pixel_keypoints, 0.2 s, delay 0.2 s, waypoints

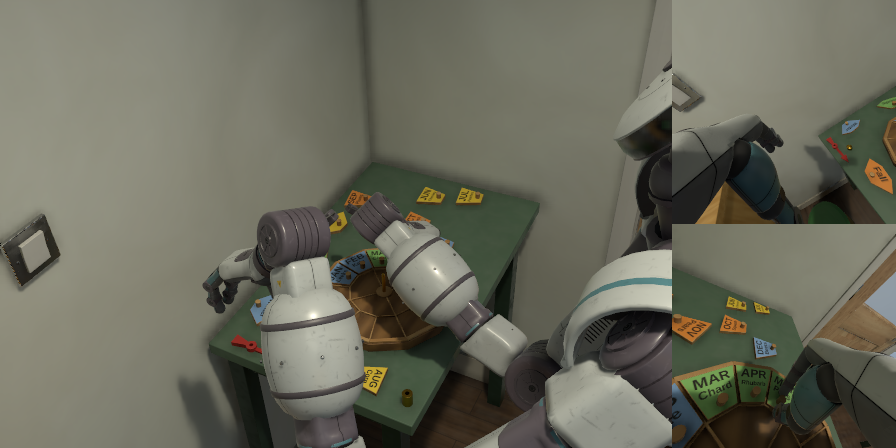R 189 101 1714, 9 77 63, 83 -41 37, 6, tips 22 39 153, 24 74 155, 9 56 78. L -133 149 1270, 8 78 62, 86 26 -43, 119, tips 21 14 152, 30 -130 154, 6 -130 154. Base. Camera 1205, -8 -78 -62

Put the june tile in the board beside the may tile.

R579502498575566498586557499t500497500i499506499m500498511 L411551500 B500500500
